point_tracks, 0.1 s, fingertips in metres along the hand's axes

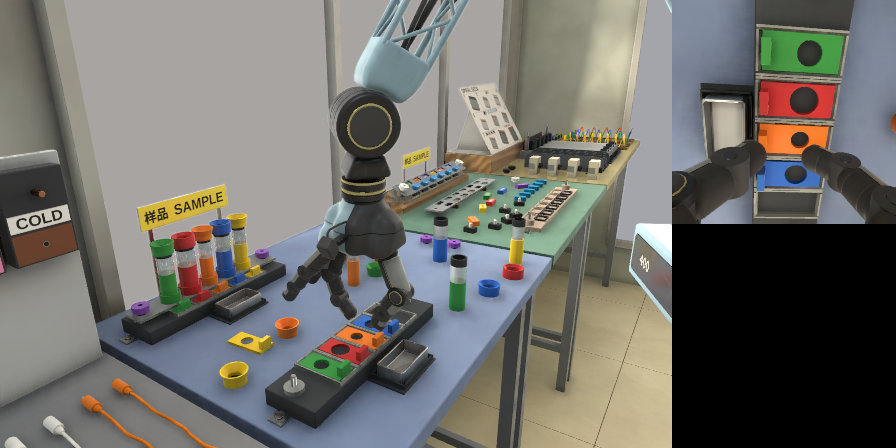R 41 128 704, 3 93 36, -81 -19 55, 28, tips 0 -27 176, 30 118 163, 0 25 178, -30 120 161. Base. Camera 426, -4 -95 -31
0: (362.6, 234.5, 0.660)
1: (377.0, 314.1, 0.691)
2: (349.4, 304.6, 0.717)
3 thumb: (0.000, -0.027, 0.176)
4 index: (0.030, 0.118, 0.163)
5 middle: (0.000, 0.025, 0.178)
6 ring: (-0.030, 0.120, 0.161)
base: (0.000, 0.000, 0.000)

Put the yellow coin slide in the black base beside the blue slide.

0: (317.1, 232.3, 0.661)
1: (339.3, 307.8, 0.700)
2: (312.5, 299.2, 0.726)
4 index: (0.030, 0.124, 0.158)
6 ring: (-0.030, 0.123, 0.158)
